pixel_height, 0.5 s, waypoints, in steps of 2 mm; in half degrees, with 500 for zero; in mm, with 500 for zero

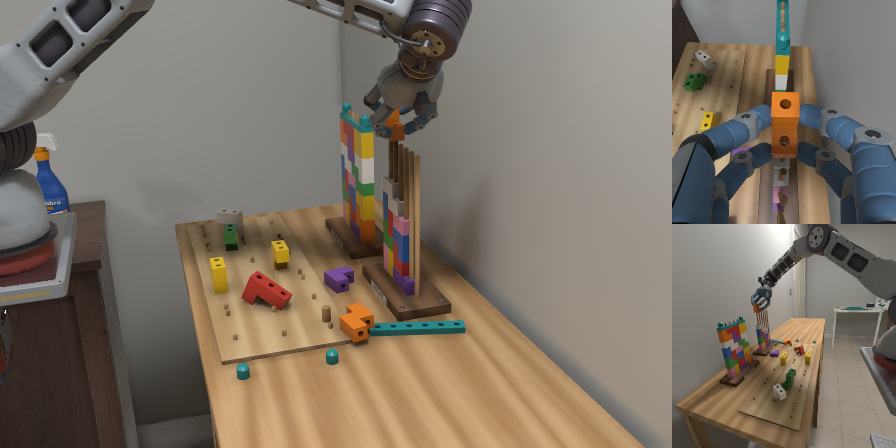R 85 256 1157, -16 66 73, 96 -7 28, 18, tips 19 -15 147, 18 19 146, -18 17 146, -18 -17 146. Camera 1386, -1 35 94, 100 4 0

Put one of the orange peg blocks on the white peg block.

R394150539500500500485t500511495i500484494m500484494r500514494
